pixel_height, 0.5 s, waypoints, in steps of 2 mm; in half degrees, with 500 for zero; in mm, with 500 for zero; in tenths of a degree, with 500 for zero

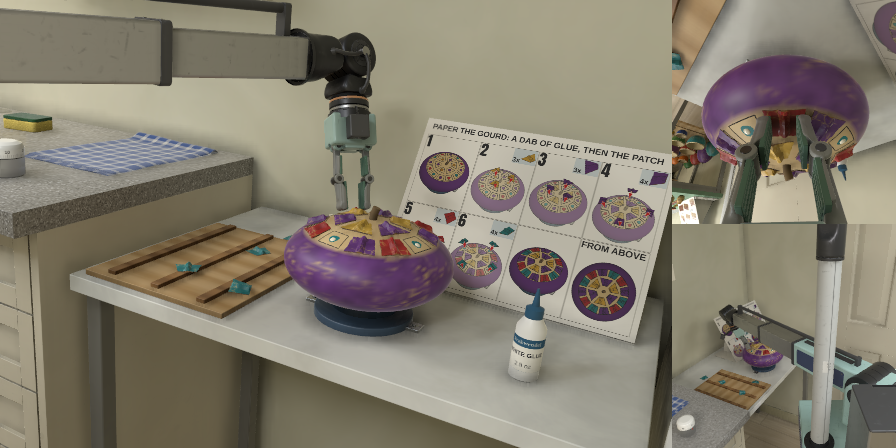R 49 262 995, 12 92 -38, 96 0 30, 24. Base. Camera 1215, 2 29 96, 100 -8 0

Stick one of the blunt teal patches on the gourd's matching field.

R268209446537463522500 B500500500
